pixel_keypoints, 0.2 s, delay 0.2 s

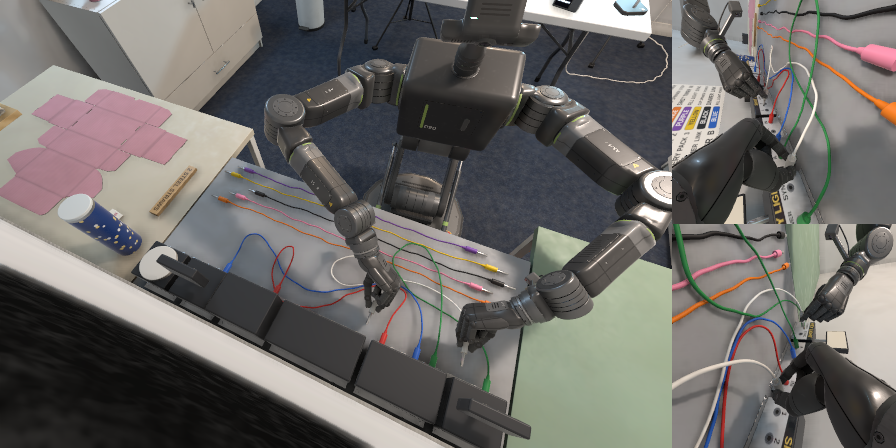R 93 195 728, -25 90 36, 91 34 -23, 2, tips 15 34 124, 16 58 126, 7 44 65, -10 42 57, -22 42 52. L 292 269 680, -25 90 35, 91 34 -23, 2, tips 16 -34 125, 16 -58 127, 6 -45 65, -10 -43 58, -22 -41 53. Base. Camera 789, -3 -49 -87

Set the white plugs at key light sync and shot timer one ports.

R551557503533617502538622504t501508498i501492498m500500500r500500500l501500500 L651614500631680502624676500t501491497i501509497m500500500r500500500l500500500 B500500500
